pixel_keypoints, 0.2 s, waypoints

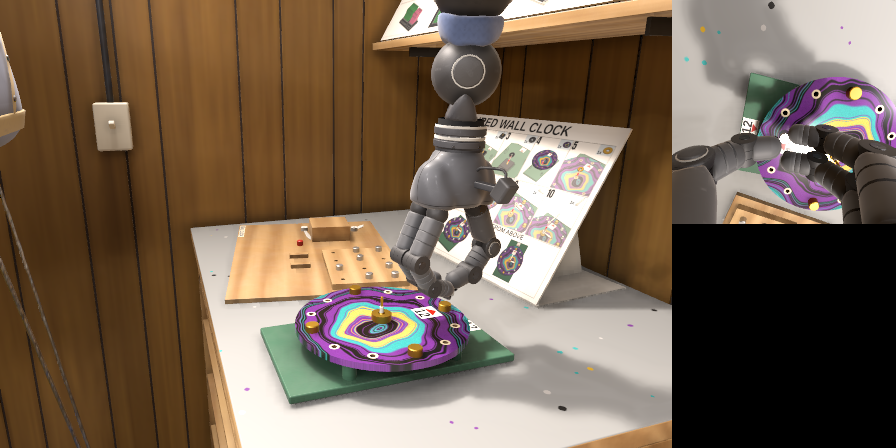R 138 82 661, -3 96 27, -88 10 -47, 2, tips 0 -14 158, 15 14 160, -15 8 159. Camera 337, 0 -96 -27

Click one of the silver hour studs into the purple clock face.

R622470483619608482608612485t500502498i500496498m500501500
